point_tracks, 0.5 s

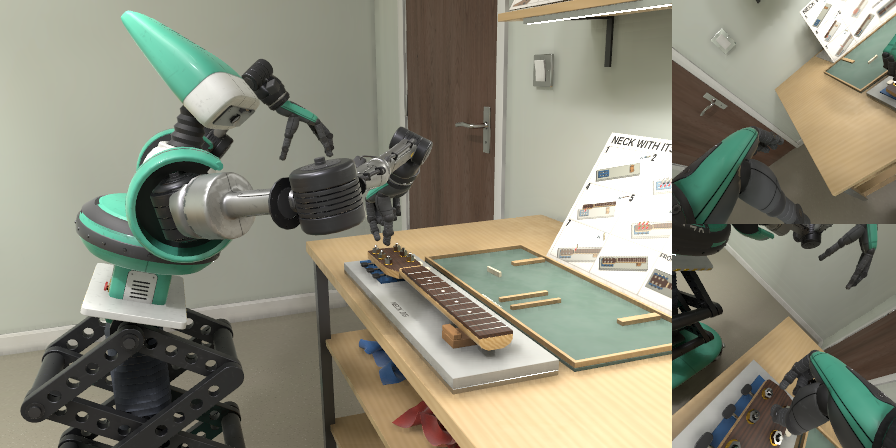R 94 26 1288, 6 97 24, -41 -20 89, 13, tips 15 27 124, 15 66 125, 7 44 74, -10 40 66, -21 39 59. L -73 -173 1542, 5 97 25, -96 11 -24, 96, tips 15 12 123, 21 -106 124, 4 -106 125, -13 -107 122, -28 -104 102. Base. Camera 432, -5 -97 -25
0: (378.0, 178.3, 1.259)
1: (384.5, 237.4, 1.273)
2: (377.0, 234.0, 1.303)
3: (0.015, 0.027, 0.124)
4: (0.015, 0.066, 0.125)
5: (0.007, 0.044, 0.074)
6: (-0.010, 0.040, 0.066)
7: (-0.021, 0.039, 0.059)
10: (302.6, 103.5, 1.512)
11: (282.3, 154.7, 1.528)
12: (328.2, 150.9, 1.556)
13: (0.015, 0.012, 0.123)
14: (0.021, -0.106, 0.124)
15: (0.004, -0.106, 0.125)
16: (-0.013, -0.107, 0.122)
17: (-0.028, -0.104, 0.102)
base: (0.000, 0.000, 0.000)

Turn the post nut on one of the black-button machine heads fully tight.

0: (373.5, 178.4, 1.257)
1: (383.4, 235.8, 1.284)
2: (367.4, 235.7, 1.290)
3: (0.015, 0.026, 0.124)
4: (0.016, 0.066, 0.125)
7: (-0.022, 0.039, 0.059)
